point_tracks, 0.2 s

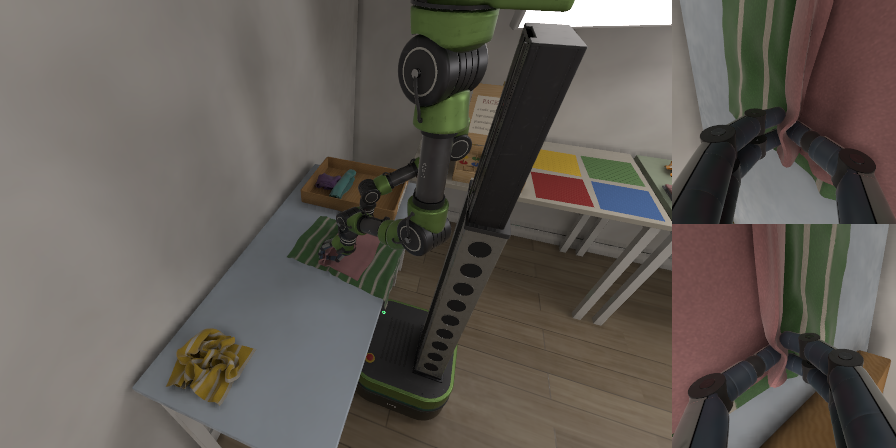R 34 11 1398, -63 39 67, -69 -68 -25, 0, tips 0 -11 144, 12 5 148, -12 6 147. L -45 123 1272, -63 40 66, 69 68 24, 0, tips 0 10 145, 12 -7 147, -12 -6 148. Base. Camera 1760, 0 -75 -66
0: (361.9, 214.4, 1.318)
1: (344.5, 227.2, 1.401)
2: (341.4, 224.1, 1.396)
3: (0.000, -0.011, 0.144)
4: (0.012, 0.005, 0.148)
5: (-0.012, 0.006, 0.147)
10: (343.4, 243.4, 1.192)
11: (325.4, 255.9, 1.274)
12: (321.9, 252.6, 1.270)
13: (0.000, 0.010, 0.145)
14: (0.012, -0.007, 0.147)
15: (-0.012, -0.006, 0.148)
base: (0.000, 0.000, 0.000)

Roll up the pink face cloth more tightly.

0: (366.7, 217.6, 1.319)
1: (346.5, 227.7, 1.399)
2: (343.8, 224.4, 1.392)
3: (0.000, 0.004, 0.138)
4: (0.012, -0.011, 0.140)
5: (-0.012, -0.008, 0.141)
10: (348.7, 247.0, 1.194)
11: (327.5, 256.6, 1.272)
12: (324.4, 253.0, 1.266)
13: (0.000, -0.008, 0.137)
14: (0.012, 0.007, 0.141)
15: (-0.012, 0.011, 0.140)
